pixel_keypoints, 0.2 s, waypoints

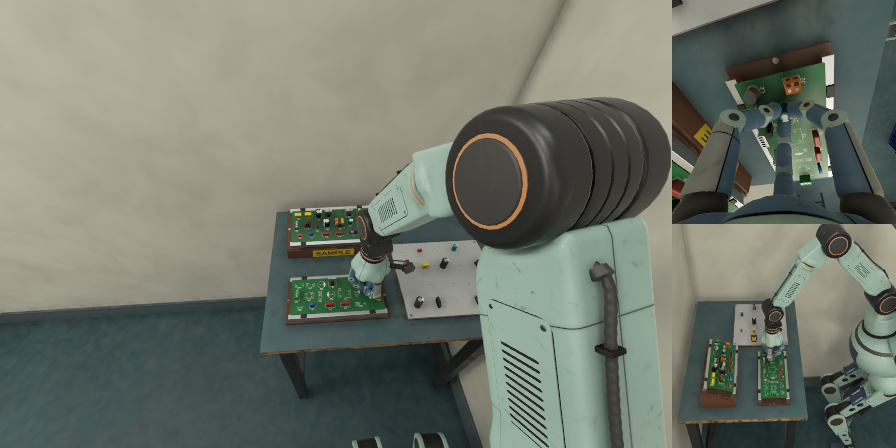R 84 171 726, -1 68 73, -64 56 -53, 8, tips 0 -12 146, 12 6 146, -10 6 146. Base. Camera 685, 0 -69 -73

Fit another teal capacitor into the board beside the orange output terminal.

R534555502532589499528597505t500508496i491493494m510495494 B500500500
